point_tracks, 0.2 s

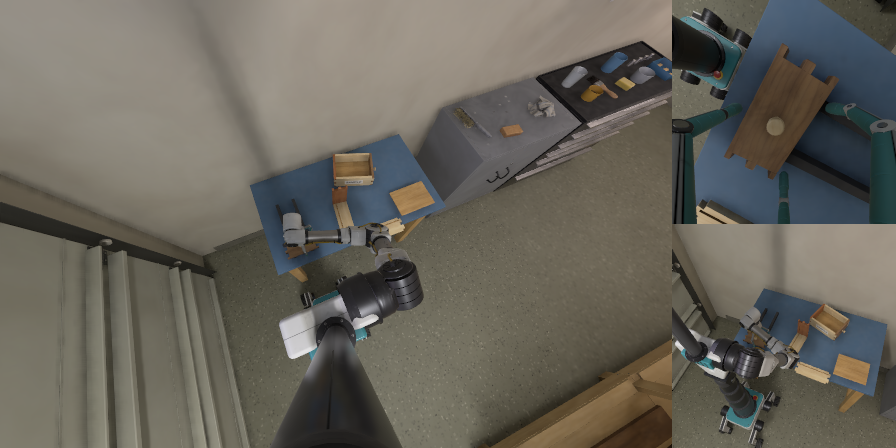R -186 101 1233, 0 36 93, -38 -86 33, 135, tips 0 -74 199, 64 37 199, -64 37 199. Base. Camera 1224, 0 -36 -93
0: (297.7, 234.5, 1.121)
1: (305.9, 254.1, 1.207)
2: (296.6, 229.0, 1.259)
3: (0.000, -0.074, 0.199)
4: (0.064, 0.037, 0.199)
5: (-0.064, 0.037, 0.199)
base: (0.000, 0.000, 0.000)

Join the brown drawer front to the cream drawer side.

0: (297.7, 234.5, 1.121)
1: (305.6, 253.2, 1.208)
2: (296.9, 229.8, 1.257)
3: (0.000, -0.068, 0.199)
4: (0.059, 0.035, 0.199)
5: (-0.059, 0.034, 0.199)
